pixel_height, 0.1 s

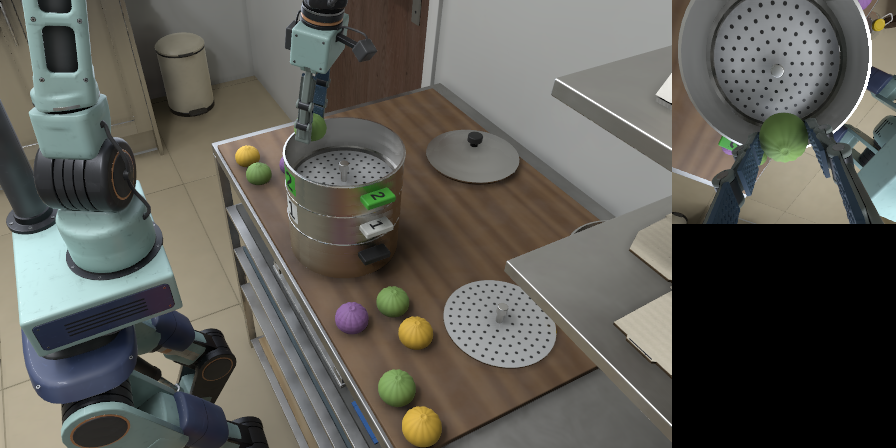R -50 522 849, -13 99 6, -32 1 -95, 53. Base. Camera 789, -1 67 75, 100 1 0

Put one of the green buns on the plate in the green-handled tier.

R313145226499500500499 B500500500
